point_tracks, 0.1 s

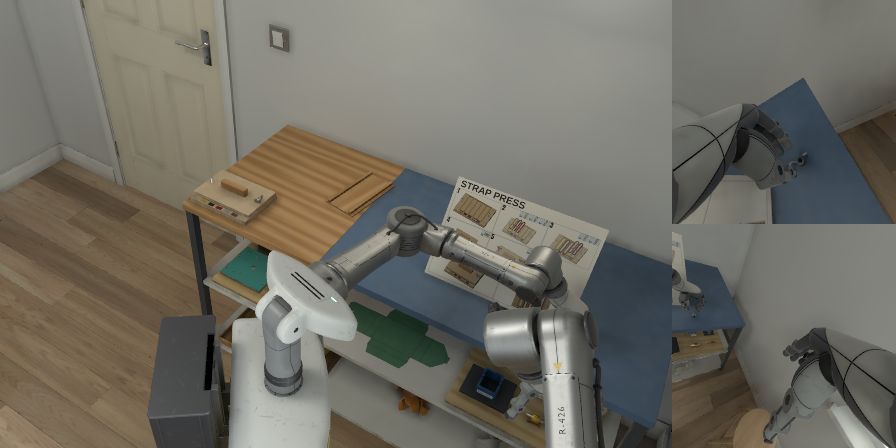R 346 302 983, -5 76 65, 100 0 7, 104, tips 9 -10 133, 25 112 135, 7 113 135, -11 113 131. L 587 294 1550, -5 76 65, -93 -27 25, 24, tips 15 -31 135, 25 -70 135, 7 -71 136, -11 -43 71. Base. Camera 1258, 4 -76 -65
0: (567.8, 362.6, 0.905)
1: (509.2, 407.9, 0.979)
2: (582.6, 406.4, 0.987)
3: (0.009, -0.010, 0.133)
4: (0.025, 0.112, 0.135)
5: (0.007, 0.113, 0.135)
6: (-0.011, 0.113, 0.131)
10: (576.1, 305.5, 1.473)
11: (553.4, 334.1, 1.556)
12: (570.7, 339.5, 1.545)
13: (0.015, -0.031, 0.135)
14: (0.025, -0.070, 0.135)
15: (0.007, -0.071, 0.136)
16: (-0.011, -0.043, 0.071)
base: (0.000, 0.000, 0.000)

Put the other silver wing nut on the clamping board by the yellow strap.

0: (567.6, 362.8, 0.905)
1: (508.9, 408.0, 0.979)
2: (582.3, 406.6, 0.987)
10: (575.2, 307.5, 1.477)
11: (552.8, 335.9, 1.560)
12: (570.0, 341.2, 1.549)
13: (0.015, -0.030, 0.134)
14: (0.025, -0.071, 0.136)
16: (-0.011, -0.043, 0.072)
